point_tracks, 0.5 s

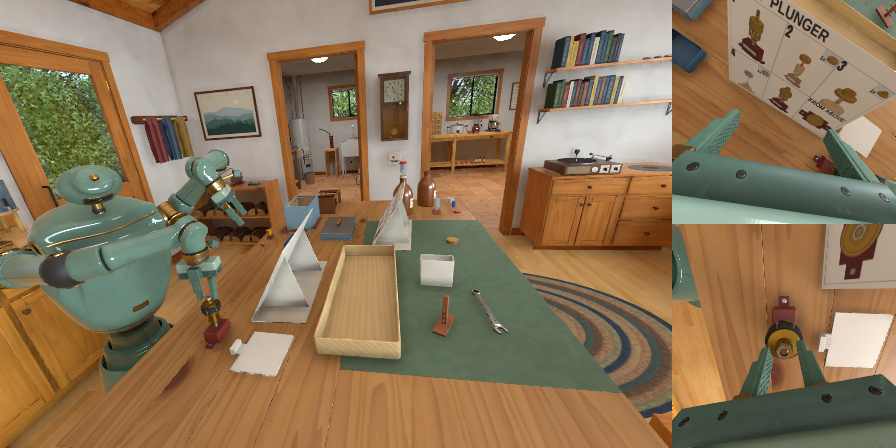R -391 217 852, 7 93 35, 100 -9 2, 33. L -343 -26 1018, 53 75 40, 21 34 -92, 110. Base. Camera 630, -8 -93 -36
0: (196.6, 259.2, 0.809)
1: (197.7, 295.0, 0.851)
2: (215.2, 293.3, 0.853)
10: (217.9, 189.4, 0.970)
11: (238.8, 221.7, 0.958)
12: (242.4, 210.4, 1.078)
base: (0.000, 0.000, 0.000)

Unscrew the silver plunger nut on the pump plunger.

0: (196.7, 259.0, 0.810)
1: (206.1, 289.7, 0.875)
2: (206.9, 298.5, 0.830)
10: (217.9, 189.3, 0.970)
11: (238.8, 221.6, 0.958)
12: (242.4, 210.4, 1.078)
